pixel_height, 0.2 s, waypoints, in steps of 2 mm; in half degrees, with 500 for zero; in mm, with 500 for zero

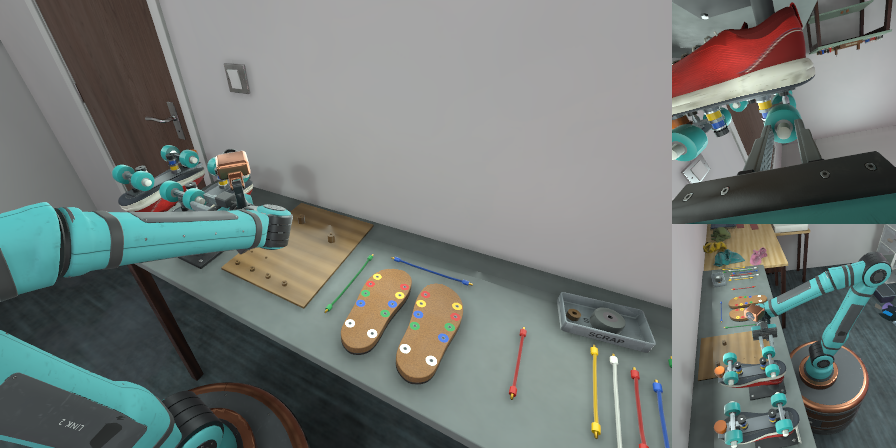R -354 418 693, -86 0 52, -52 1 -86, 30. Camera 1413, -3 59 81, 100 5 0

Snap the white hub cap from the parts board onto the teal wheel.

R203202498500500500500
